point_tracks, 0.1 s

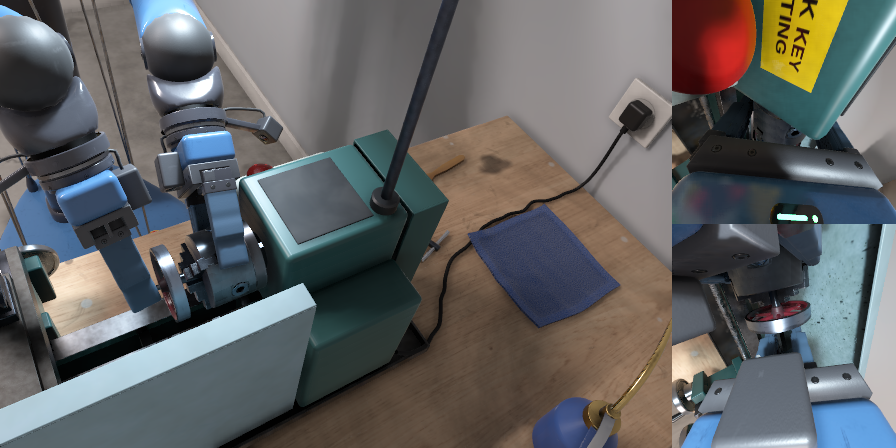R -193 64 532, 28 87 40, 49 23 -84, 22. L -120 35 573, 21 98 -1, 41 -10 -91, 81. Camera 682, 14 -62 -78
0: (80.6, 177.8, 0.484)
1: (134.3, 281.9, 0.550)
2: (142.2, 296.1, 0.515)
10: (197.6, 144.6, 0.574)
11: (232.3, 253.5, 0.527)
12: (211.1, 257.9, 0.619)

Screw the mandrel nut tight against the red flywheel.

0: (86.7, 175.2, 0.520)
1: (136.2, 287.6, 0.555)
2: (140.0, 290.8, 0.517)
10: (197.7, 145.1, 0.574)
11: (230.7, 254.5, 0.531)
12: (212.4, 258.0, 0.615)
